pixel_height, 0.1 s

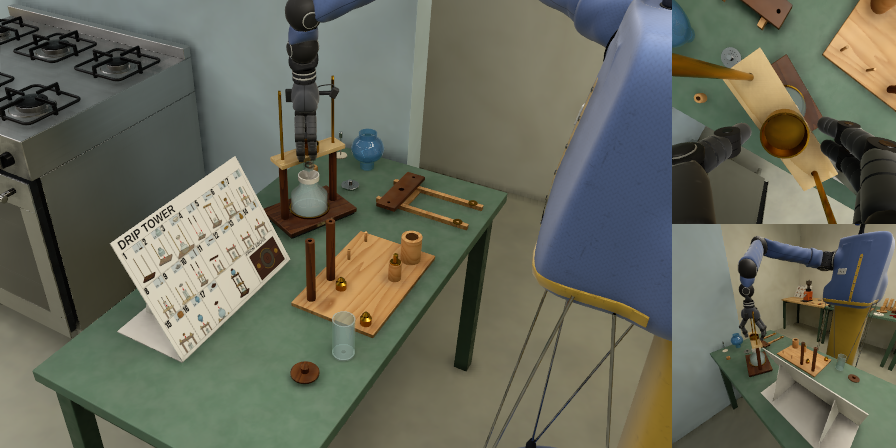R -74 909 1687, 2 100 0, 0 0 -100, 84, tips 0 -52 176, 15 50 178, -15 58 178. Base. Camera 1136, 0 57 82, 100 0 0

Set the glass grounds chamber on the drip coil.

R307142227500500500498t500500500i500500500m500494501 B500500500
